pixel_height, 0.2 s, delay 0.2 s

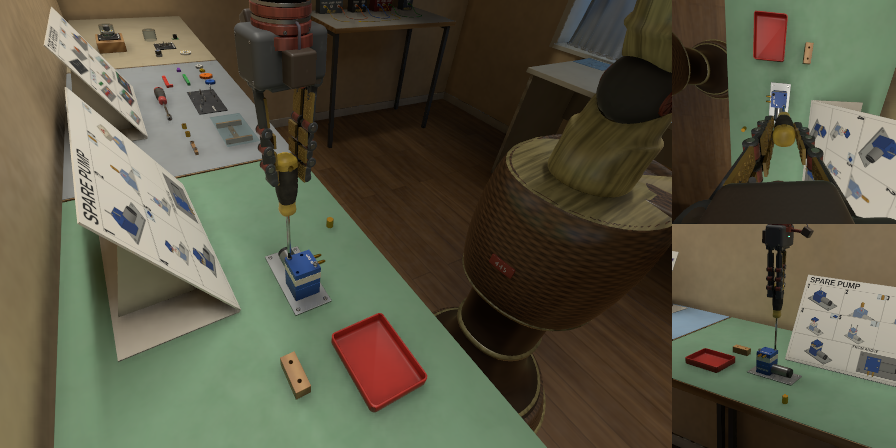R -53 271 428, 0 100 1, -81 0 -59, 31. Camera 533, 4 66 75, 100 -6 0

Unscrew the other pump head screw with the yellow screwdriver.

R285164264500412501469
